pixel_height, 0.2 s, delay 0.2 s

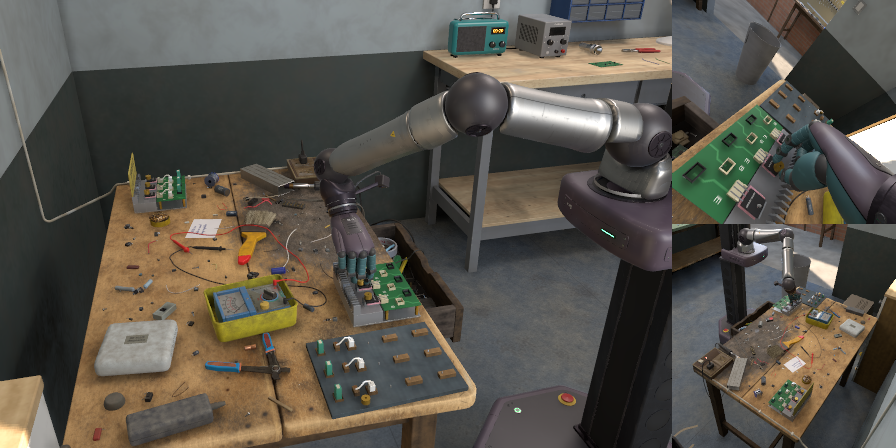R 44 657 1031, 0 100 0, 36 0 -93, 0, tips 5 39 124, 25 53 125, 7 44 70, -10 41 62, -22 41 56. Base. Camera 714, 0 46 89, 100 1 0

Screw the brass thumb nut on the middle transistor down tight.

R359278057500500500501t511506499i495493497m500500500r500500501l501500500
